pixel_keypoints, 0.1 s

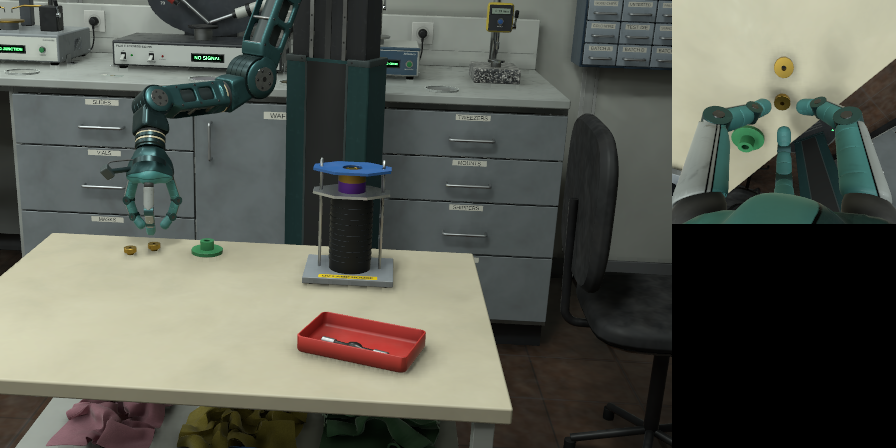R -373 0 1792, -3 95 30, -11 -30 95, 36, tips 0 -26 152, 22 13 152, -23 13 153. Base. Camera 602, 3 -95 -30

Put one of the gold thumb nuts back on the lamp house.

R315414500315506499318492502t500500500i501501500m500500500 B500500500
